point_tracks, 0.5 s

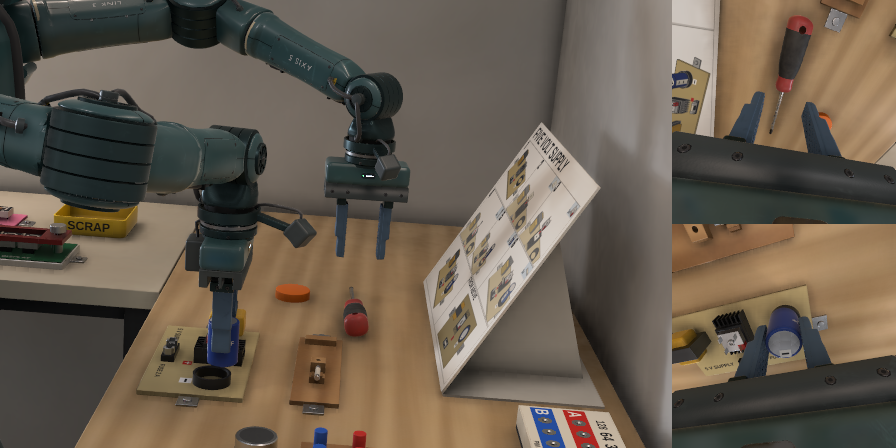R -128 126 1273, -7 96 26, -3 26 -97, 34. L 33 33 1529, -8 96 26, -100 -7 -6, 44. Base. Camera 1346, 7 -96 -26
0: (227.3, 232.2, 1.241)
1: (225.7, 325.5, 1.298)
2: (219.6, 342.2, 1.247)
10: (367.0, 161.3, 1.498)
11: (336.2, 245.8, 1.527)
12: (382.7, 248.7, 1.531)
base: (0.000, 0.000, 0.000)

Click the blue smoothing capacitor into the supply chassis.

0: (218.3, 236.0, 1.244)
1: (213.4, 333.9, 1.285)
2: (212.7, 340.4, 1.265)
10: (367.3, 161.4, 1.498)
11: (336.3, 245.8, 1.527)
12: (382.8, 248.9, 1.531)
